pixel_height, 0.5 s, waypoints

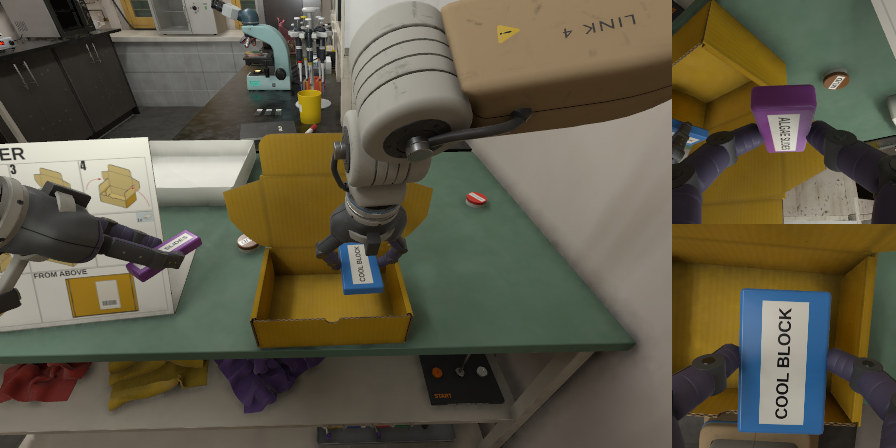R 37 336 332, -2 94 34, 100 0 8, 52, tips 0 -35 146, 0 34 146. L -214 262 279, 35 76 55, -84 0 54, 26, tips 0 22 145, 0 -20 146. Base. Head -3 38. Camera 463, 0 62 78, 100 0 0

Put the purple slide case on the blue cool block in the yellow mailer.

R348289045501501500485t500517496i500476494 L162249202500500500485t500484494i500522491 B500500500 E501500
